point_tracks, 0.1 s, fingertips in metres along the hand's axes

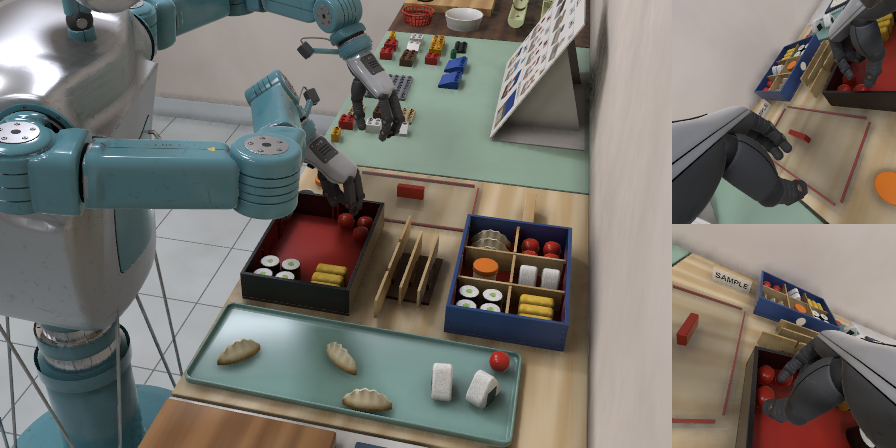R 13 -33 1368, 14 72 68, 74 37 -55, 16, tips 15 25 125, 16 68 125, 7 44 74. L 70 -177 1489, 0 83 55, -72 -38 58, 40, tips 15 -20 124, 21 -74 125, 4 -74 125. Base. Camera 1590, -1 -83 -55
0: (332.4, 148.2, 1.287)
1: (334.7, 199.7, 1.378)
2: (350.4, 207.3, 1.358)
3 thumb: (0.015, 0.025, 0.125)
4 index: (0.016, 0.068, 0.125)
5 middle: (0.007, 0.044, 0.074)
10: (374.0, 66.8, 1.422)
11: (360.6, 122.6, 1.506)
12: (384.7, 132.6, 1.472)
13 thumb: (0.015, -0.020, 0.124)
14 index: (0.021, -0.074, 0.125)
15 middle: (0.004, -0.074, 0.125)
base: (0.000, 0.000, 0.000)

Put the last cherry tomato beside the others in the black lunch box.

0: (332.4, 146.2, 1.285)
1: (334.6, 198.0, 1.376)
2: (350.4, 205.4, 1.356)
5 middle: (0.007, 0.043, 0.074)
10: (374.1, 66.7, 1.422)
11: (360.7, 122.5, 1.506)
12: (384.8, 132.5, 1.472)
13 thumb: (0.015, -0.019, 0.124)
